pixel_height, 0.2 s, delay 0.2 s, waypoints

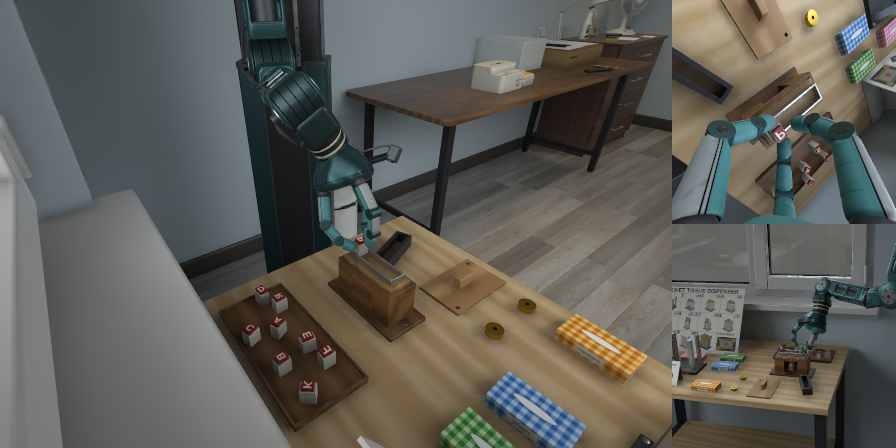R 38 357 522, 28 87 -41, -45 -26 -85, 23, tips 0 -21 152, 16 9 151, -17 10 152. Base. Camera 470, -1 53 85, 100 2 0

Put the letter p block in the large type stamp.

R360241108501500499497t500501500i501501500m502497499 B500500500
